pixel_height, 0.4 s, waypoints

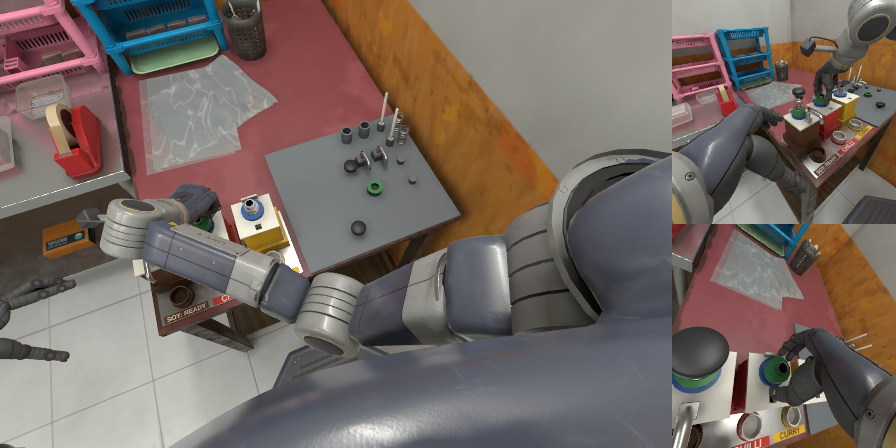R -282 614 304, 1 100 0, 8 0 100, 49, tips 14 15 124, 24 80 126, 6 79 126, -10 40 63, -21 39 57. L -462 573 96, 55 79 26, 8 26 -96, 96, tips 15 12 123, 21 -106 124, 4 -106 125, -13 -107 122, -28 -104 102. Base. Head -22 64. Camera 764, 0 90 44, 100 0 0

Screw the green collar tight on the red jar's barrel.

R200221150499401500499t500500500i500498499m500500500r500500503l500500502 L062319192 B500500500
